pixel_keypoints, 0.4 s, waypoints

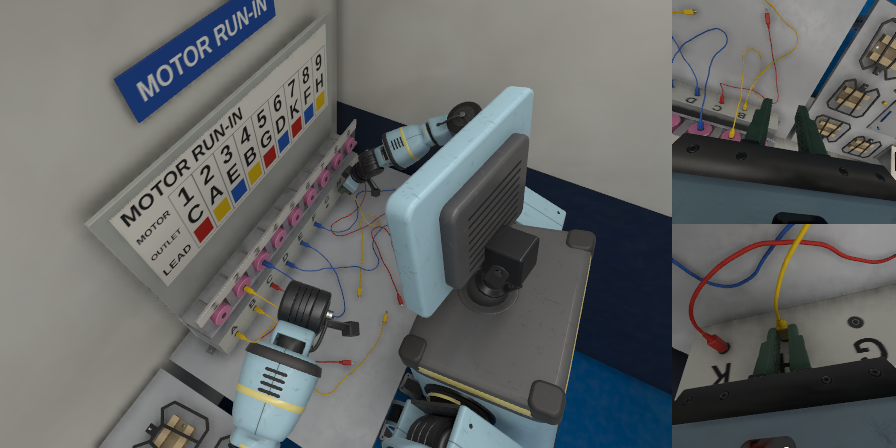R 27 -129 1356, -41 31 86, -49 72 -49, 12. L -68 243 761, -9 54 84, -35 77 -53, 30. Base. Camera 1910, -1 -57 -83

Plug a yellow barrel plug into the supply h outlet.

R520426501507443499504449504 L466646502461690501470656501 B500500500
